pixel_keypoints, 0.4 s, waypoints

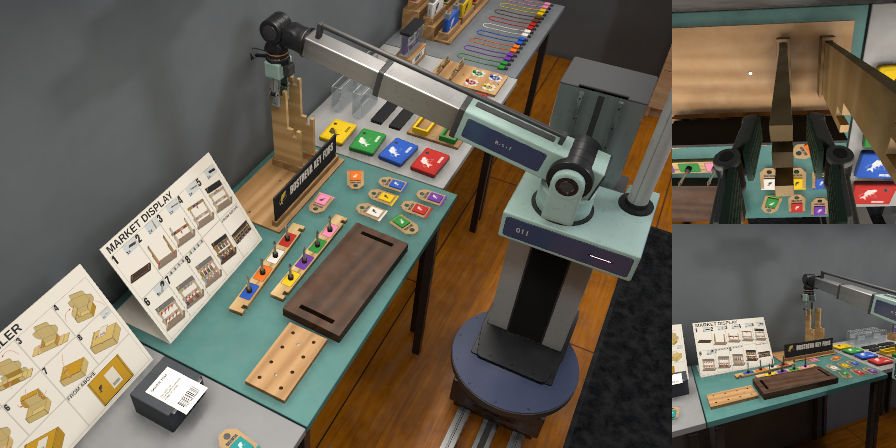R -167 -376 1984, 0 73 68, 48 -59 64, 36. Base. Camera 2148, 0 -73 -68

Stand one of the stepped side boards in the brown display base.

R442266506 B500500500
